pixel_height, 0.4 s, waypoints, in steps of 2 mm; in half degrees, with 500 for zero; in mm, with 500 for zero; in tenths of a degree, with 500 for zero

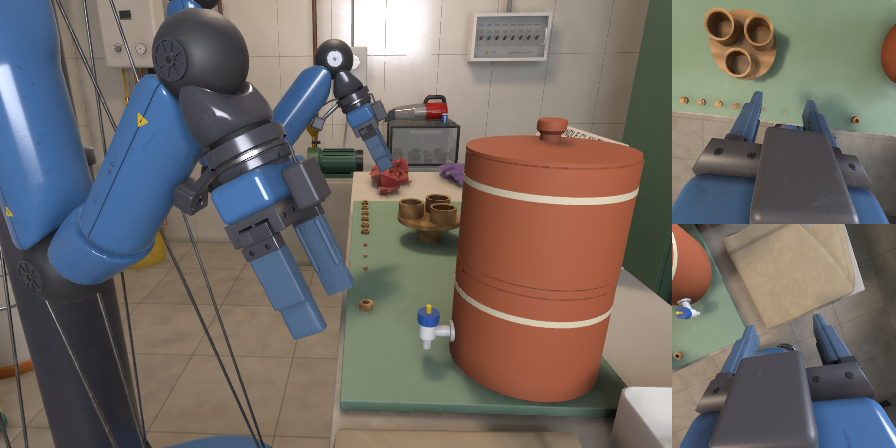R -14 194 359, 42 89 -18, -29 -5 -96, 75. L 99 193 950, 46 89 -1, -10 5 -99, 56. Base. Camera 1223, 0 33 94, 100 1 0

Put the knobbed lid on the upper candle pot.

done
